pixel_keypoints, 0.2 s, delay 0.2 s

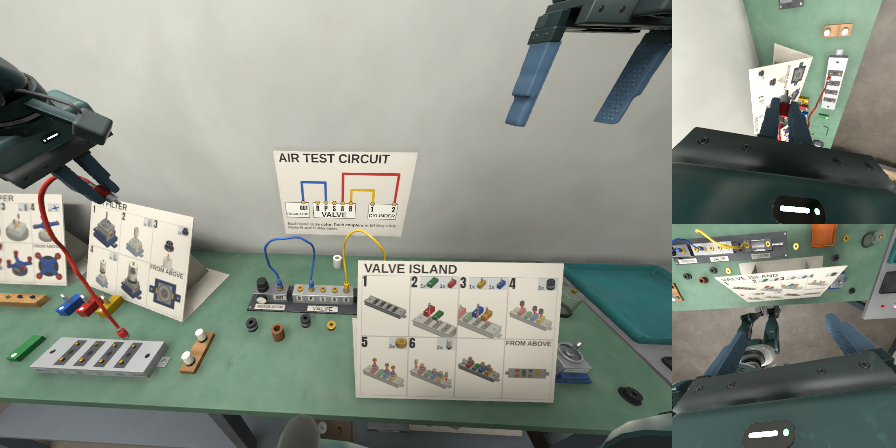R 265 -128 258, 0 83 55, 99 -7 11, 110. L -357 -52 340, -17 51 84, -36 76 -54, 14. Base. Camera 1436, 0 -83 -55

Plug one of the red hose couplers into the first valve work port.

R807120500 L222334607284443587295432563 B500500500
